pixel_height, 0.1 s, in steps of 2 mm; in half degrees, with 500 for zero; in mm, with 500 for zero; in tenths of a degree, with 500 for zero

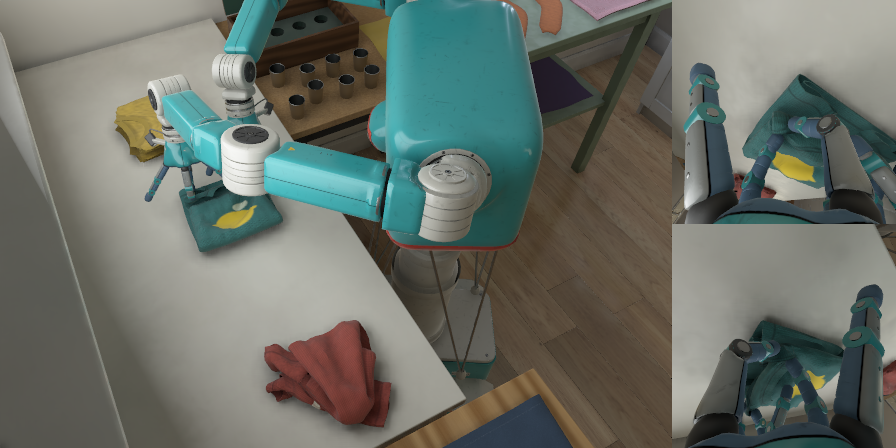R -180 977 912, 8 93 -37, 20 -38 -90, 14, tips 0 -15 122, 90 0 114, 0 12 121, -87 0 116. L -295 972 835, 7 93 -35, -21 36 91, 12, tips 0 16 121, 87 0 116, 0 -10 121, -88 0 115. Base. Camera 1799, 1 79 61, 100 -1 0

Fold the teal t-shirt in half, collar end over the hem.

R249166411507500502533t500486501i506500495m500518501r492500494 L190191413508500501533t500513502i506500495m500481501r493500494 B500500500
